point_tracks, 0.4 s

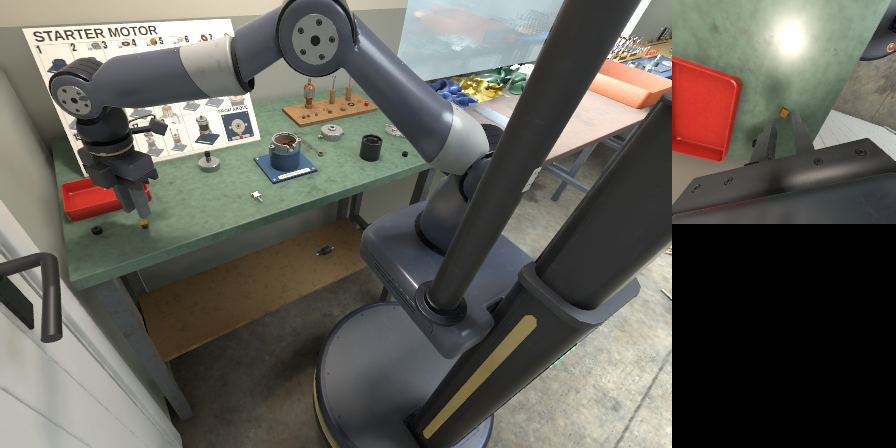R -376 -30 638, -9 73 68, 93 30 -20, 24. Base. Camera 1353, 9 -72 -69
0: (112.6, 151.3, 0.556)
1: (125.9, 203.5, 0.642)
2: (144.9, 210.3, 0.634)
base: (0.000, 0.000, 0.000)

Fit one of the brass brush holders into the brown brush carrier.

0: (113.6, 151.2, 0.557)
1: (123.7, 208.2, 0.633)
2: (149.6, 205.1, 0.645)
